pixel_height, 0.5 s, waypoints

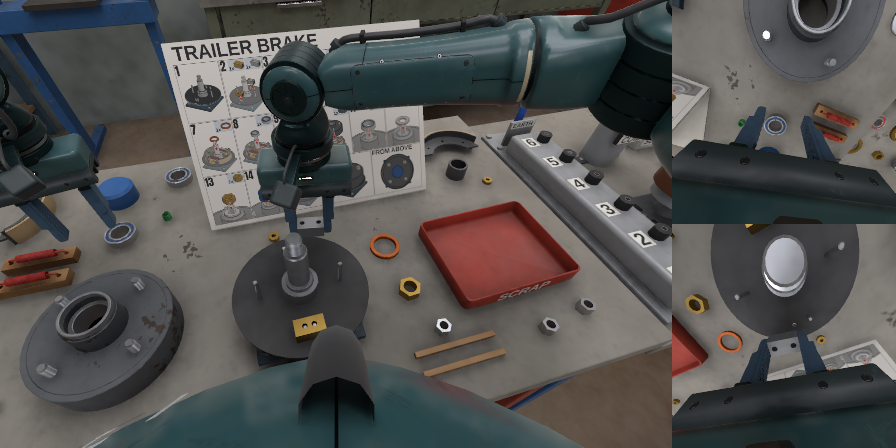R -37 357 318, 0 100 -1, -100 0 -9, 38. L -354 344 305, 1 100 -1, -91 1 -42, 50. Base. Camera 451, 0 75 66, 100 0 0

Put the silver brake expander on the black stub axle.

R288234090500480500495 L059202105500396501500 B500500500
